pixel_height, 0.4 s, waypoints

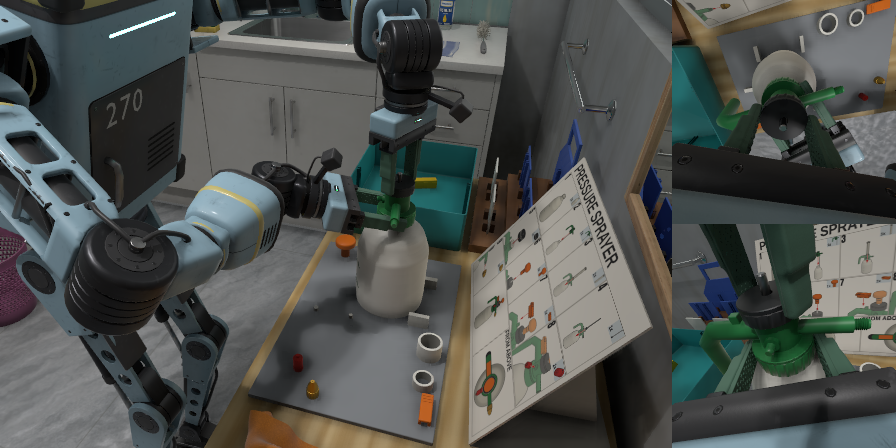R 102 453 728, 96 25 10, 10 0 -99, 63. L 106 391 728, 0 100 0, -66 0 -75, 51. Base. Camera 651, 1 55 84, 100 -1 0

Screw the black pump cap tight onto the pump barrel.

R393212197500500500486 L398179260500606500487 B500500500
